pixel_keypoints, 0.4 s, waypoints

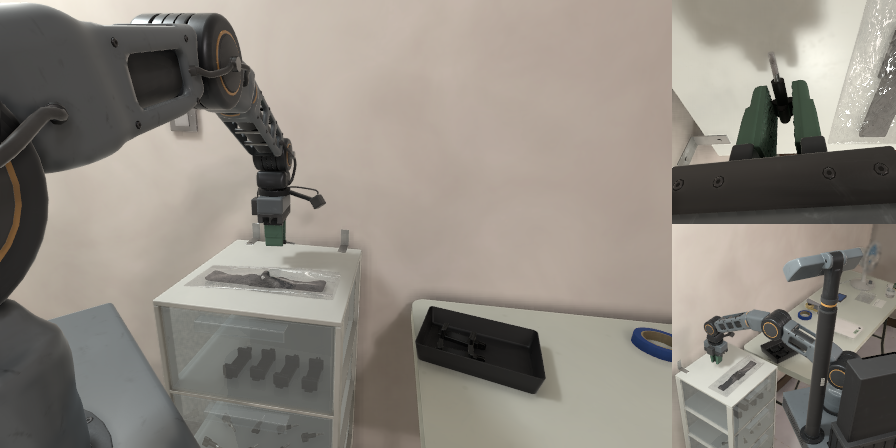R -137 33 768, -2 96 29, -5 28 -96, 17. Camera 429, 2 -96 -28

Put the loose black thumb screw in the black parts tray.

R471421415474504415472508434
